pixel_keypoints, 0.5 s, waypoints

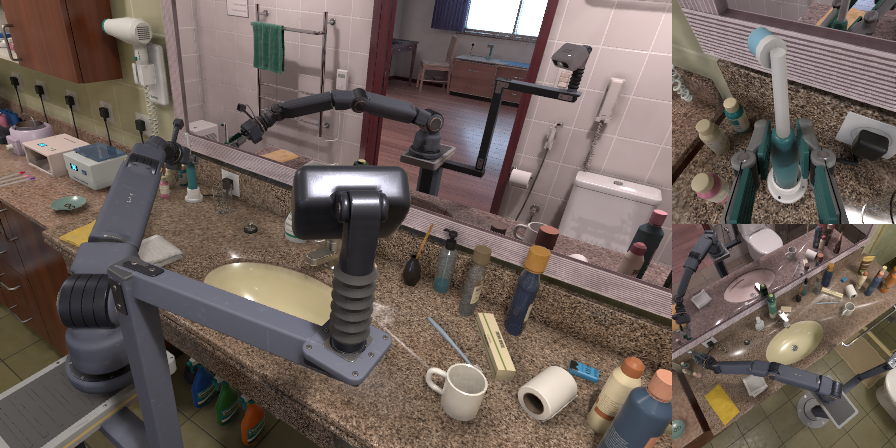R -476 -210 1399, 8 0 100, 99 12 -8, 22. Camera 1594, 6 -87 -49

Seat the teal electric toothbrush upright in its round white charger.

R338394500345401501365405499
